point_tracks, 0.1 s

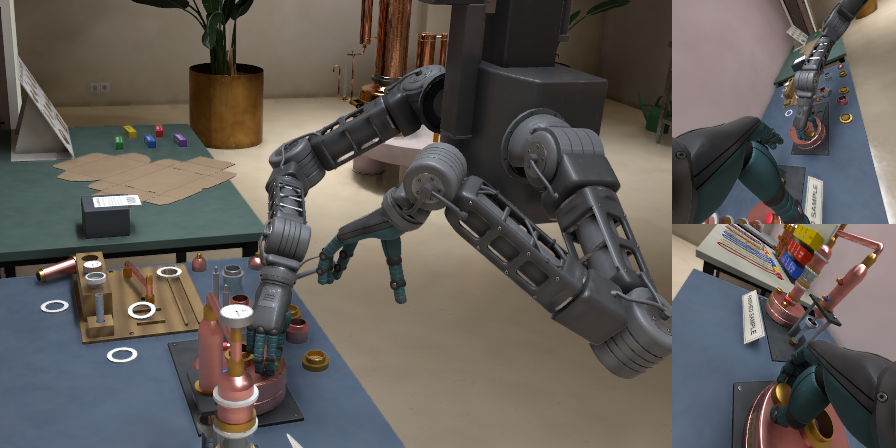R -114 247 1515, -5 93 36, -28 33 -90, 33, tips 15 23 124, 24 71 125, 6 71 126, -10 40 66. L 45 89 1259, -5 93 35, 81 24 -53, 96, tips 15 12 123, 21 -106 124, 4 -106 125, -13 -107 122. Base. Camera 851, 5 -94 -35
0: (273.0, 300.8, 1.472)
1: (276.2, 354.5, 1.539)
2: (265.8, 368.5, 1.491)
3: (0.015, 0.023, 0.124)
4: (0.024, 0.071, 0.125)
5: (0.006, 0.071, 0.126)
6: (-0.010, 0.040, 0.066)
10: (370.8, 207.1, 1.217)
11: (398.8, 294.5, 1.228)
12: (333.5, 272.5, 1.289)
13: (0.015, 0.012, 0.123)
14: (0.021, -0.106, 0.124)
15: (0.004, -0.106, 0.125)
16: (-0.013, -0.107, 0.122)
base: (0.000, 0.000, 0.000)

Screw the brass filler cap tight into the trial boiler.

0: (272.1, 300.0, 1.473)
1: (270.5, 353.6, 1.539)
2: (270.7, 368.4, 1.490)
6: (-0.010, 0.041, 0.065)
10: (370.8, 207.0, 1.216)
11: (398.8, 294.5, 1.228)
12: (333.5, 272.5, 1.289)
